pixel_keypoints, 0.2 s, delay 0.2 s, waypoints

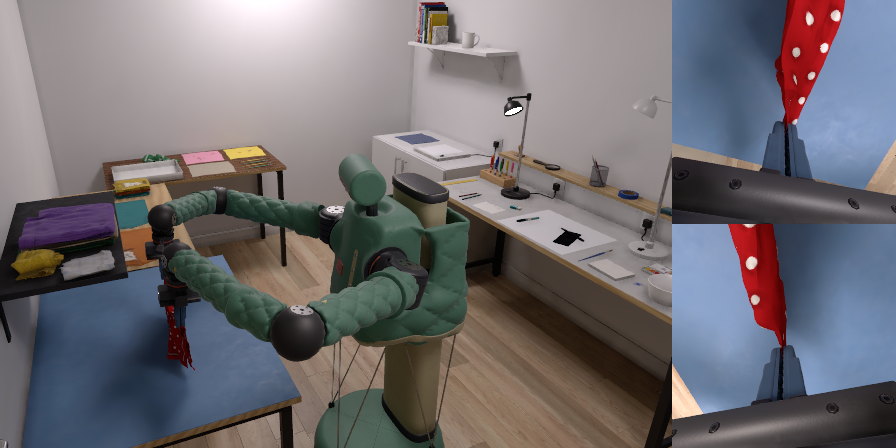R -578 173 1806, -8 93 37, -91 9 -41, 2. L -451 286 1550, -8 93 37, 91 -9 41, 2. Base. Camera 1065, 0 -92 -40

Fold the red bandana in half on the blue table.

R327526500330575498326575500 L342591500344645498340646500 B500500500
